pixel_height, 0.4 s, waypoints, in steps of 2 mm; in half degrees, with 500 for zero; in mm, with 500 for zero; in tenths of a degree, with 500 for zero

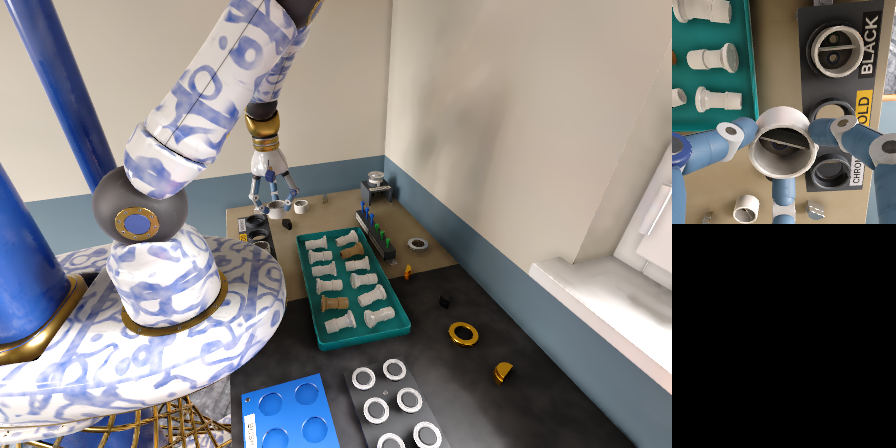R -163 404 752, 2 100 -1, -95 2 32, 42, tips 0 -30 146, 24 14 146, -26 15 146. Base. Camera 1354, -1 53 85, 100 3 0

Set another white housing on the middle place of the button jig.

R254209464500458502485t500516494i481489491m519487491 B500500500
